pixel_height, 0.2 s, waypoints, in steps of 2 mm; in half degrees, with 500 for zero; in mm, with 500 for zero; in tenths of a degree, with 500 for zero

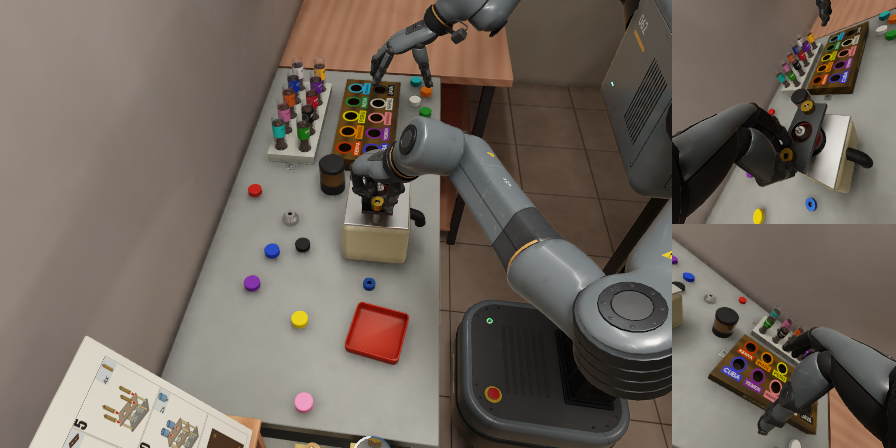R 135 645 967, -1 100 0, -99 -1 16, 96, tips 17 -13 122, 29 106 123, 6 107 125, -18 107 121. L 64 661 623, 1 100 -1, 68 -1 -73, 24, tips 16 -26 123, 25 -66 124, 6 -66 124, -13 -41 61. Base. Camera 1642, -2 76 65, 100 2 0

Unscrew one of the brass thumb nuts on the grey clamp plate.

R401079498 L377196491501543499501t501500500i500499500m500500500r500500505 B500500500
